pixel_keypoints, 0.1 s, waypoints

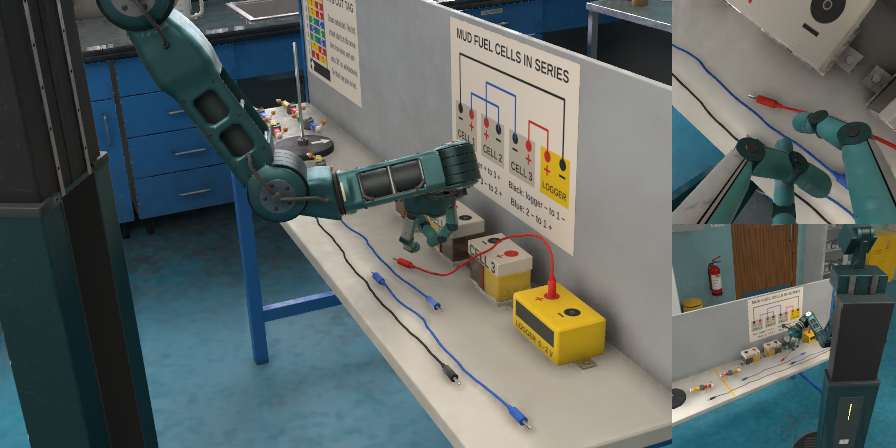R 145 24 1595, -1 68 73, 41 67 -62, 27, tips 0 29 106, 16 9 152, -16 9 152. Base. Camera 743, -7 -91 -40

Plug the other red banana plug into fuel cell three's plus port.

R591451507575506507585533510t500500499i500500500m500500500 B500500500
